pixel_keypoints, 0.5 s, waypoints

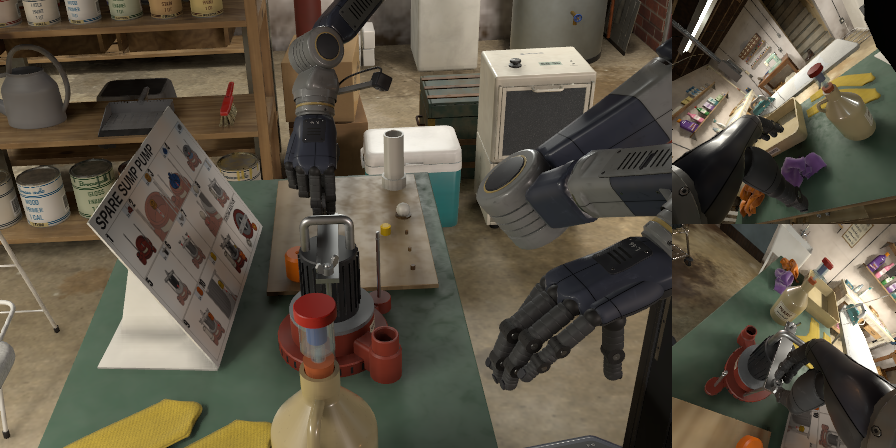R -16 -28 1191, 4 86 52, -7 52 -85, 9, tips 11 33 123, 23 57 125, 5 58 124, -10 42 58, -22 41 53. L 201 128 700, -20 90 38, 96 10 26, 96, tips 15 12 123, 21 -106 124, 4 -106 125, -13 -107 122, -28 -104 102. Base. Camera 789, -5 -86 -51

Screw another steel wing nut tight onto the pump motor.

R490367499488461505500482494t504492501i501510501m501511501r500498506l501497505 L764535498775715498662705498 B500500500
